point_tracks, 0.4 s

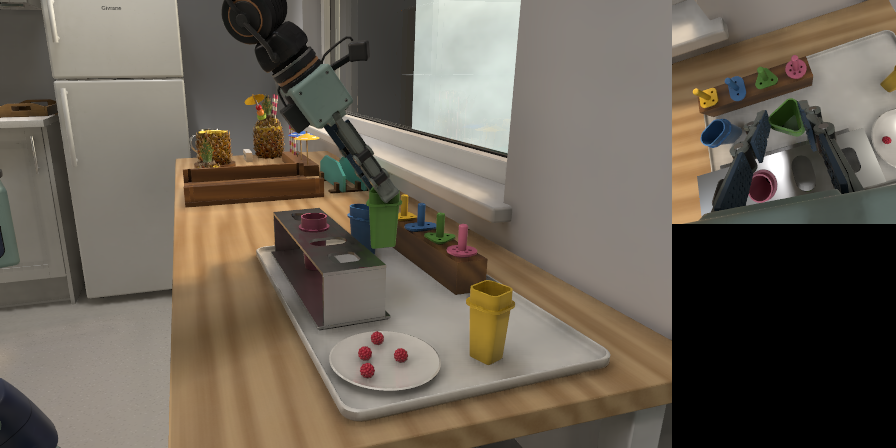R 60 -60 755, 57 73 36, 25 26 -93, 41. Camera 323, -1 -96 -29
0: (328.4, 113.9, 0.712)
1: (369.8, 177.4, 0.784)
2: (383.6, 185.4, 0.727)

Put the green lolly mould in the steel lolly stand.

0: (293.1, 82.8, 0.733)
1: (325.5, 146.1, 0.820)
2: (346.0, 150.8, 0.773)
